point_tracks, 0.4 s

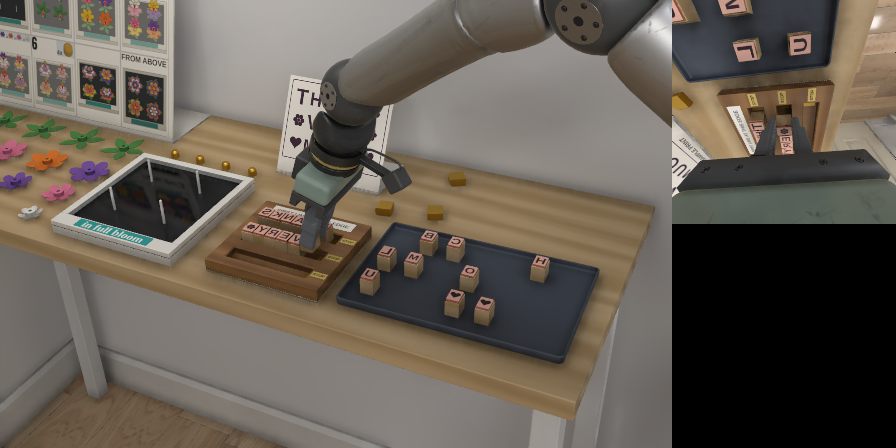R -29 12 1180, -22 74 64, -46 50 -74, 21. Base. Camera 705, -4 -84 -55
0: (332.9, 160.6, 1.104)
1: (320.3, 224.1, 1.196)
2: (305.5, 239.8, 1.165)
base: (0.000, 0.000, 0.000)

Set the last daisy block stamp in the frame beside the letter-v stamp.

0: (333.2, 164.4, 1.107)
1: (316.8, 231.4, 1.191)
2: (309.6, 239.1, 1.176)
